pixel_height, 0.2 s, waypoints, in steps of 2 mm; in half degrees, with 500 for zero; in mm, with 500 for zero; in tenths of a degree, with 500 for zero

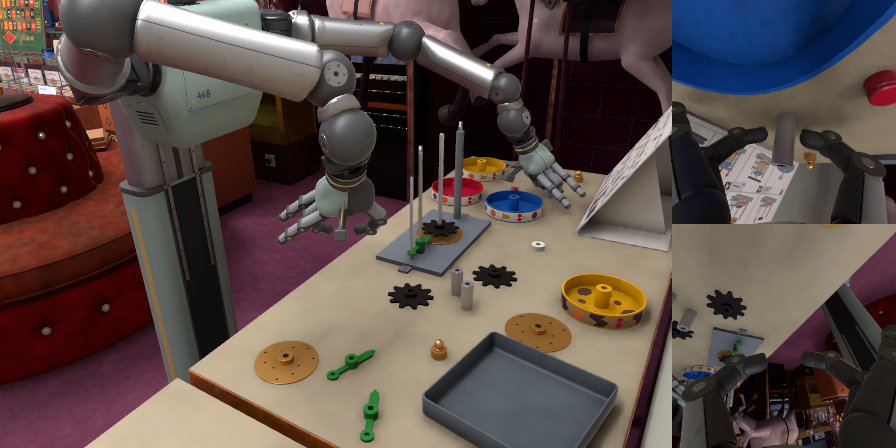R -13 409 824, -7 86 50, -100 -8 0, 34, tips 0 -27 129, 23 102 129, 0 25 131, -23 102 129. L 528 567 1316, 50 86 8, -27 7 96, 33, tips 0 26 129, 23 -102 129, 0 -25 131, -23 -103 129. Base. Camera 1385, -3 43 90, 100 6 0

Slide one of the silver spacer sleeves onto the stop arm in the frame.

R342231488500500500501t500499500i500500500m500500500r500500500 L550189410500500500491t500495500i500500501m500505500r500500500 B500500500
